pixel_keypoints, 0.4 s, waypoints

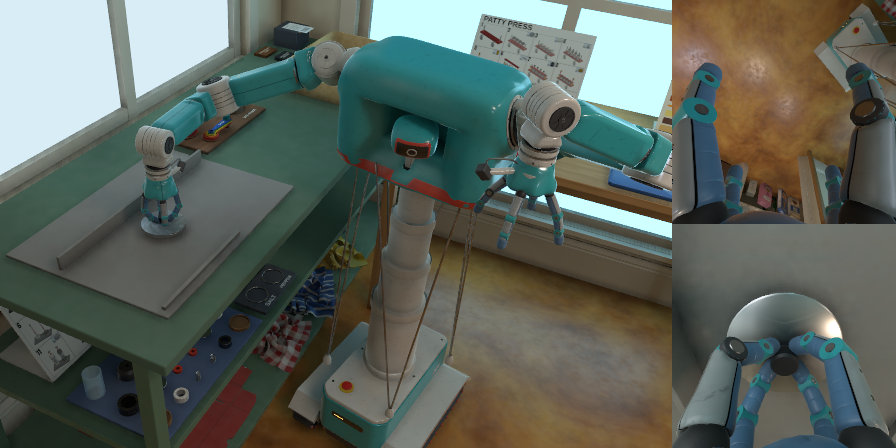R -430 -15 1599, -7 81 58, 36 57 -74, 17, tips 0 -14 123, 15 0 122, 0 16 122, -15 0 122. L 313 -2 1108, -7 81 58, -83 -37 41, 126, tips 0 73 123, 73 0 123, 0 -73 123, -73 0 123. Base. Camera 987, 7 -81 -58

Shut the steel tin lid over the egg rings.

R323382480326443478328449485t500521486i471500479m500471481r528500481 L697406500640474500720519501 B500500500
